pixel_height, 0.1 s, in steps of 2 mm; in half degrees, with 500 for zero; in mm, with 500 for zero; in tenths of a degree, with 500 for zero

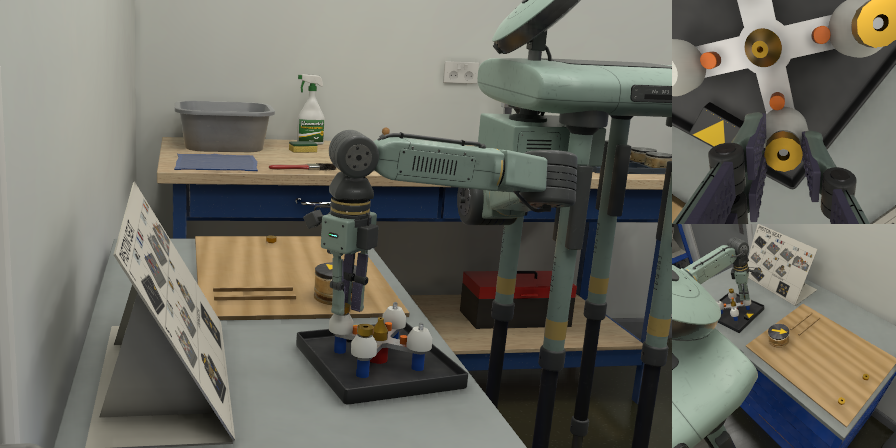R 38 462 1273, 0 100 0, -59 0 -81, 24. Base. Camera 1415, 1 25 97, 100 -5 0

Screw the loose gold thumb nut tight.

R343301476500552500489 B500500500
